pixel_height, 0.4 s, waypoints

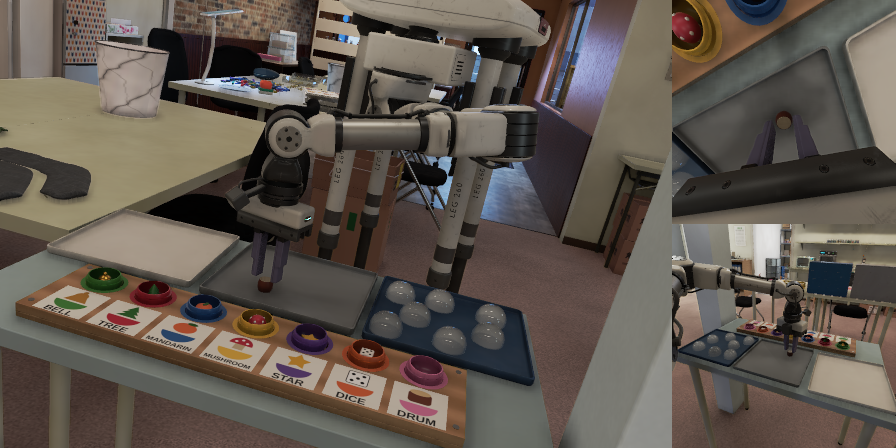R -46 373 816, 0 100 0, -89 0 45, 26. Base. Camera 411, 6 32 95, 98 -17 0

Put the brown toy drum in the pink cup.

R266274031 B500500500
